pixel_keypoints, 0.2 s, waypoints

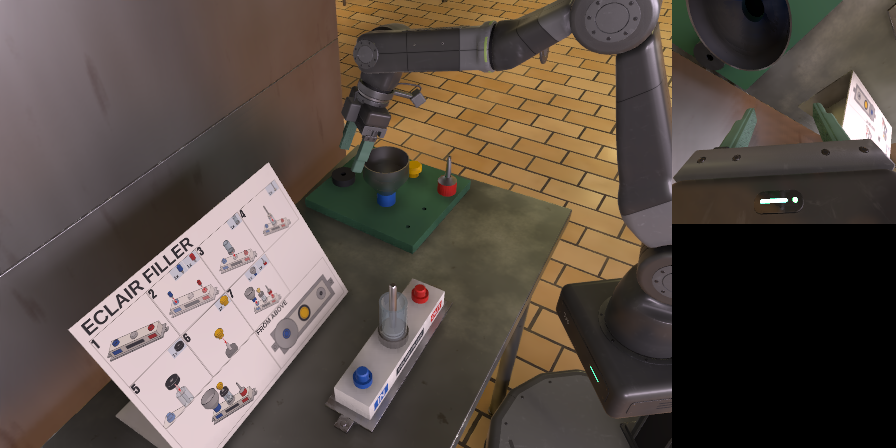R 31 -138 1086, -30 77 56, 26 63 -73, 74. Camera 1668, -7 -74 -67

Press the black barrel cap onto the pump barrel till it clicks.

R528296542503360537517394540
